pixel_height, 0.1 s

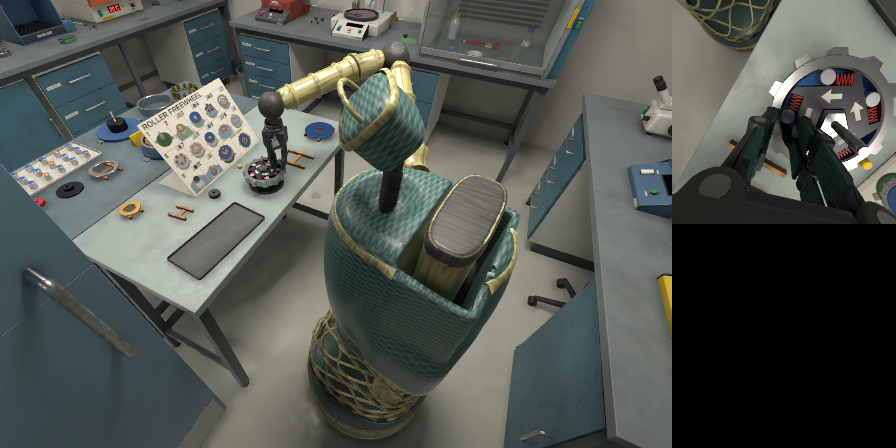R -209 750 1006, -1 100 0, -99 -1 13, 25. Base. Camera 837, 1 74 68, 100 -2 0

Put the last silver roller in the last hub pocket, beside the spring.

R278160091500500500507 B500500500
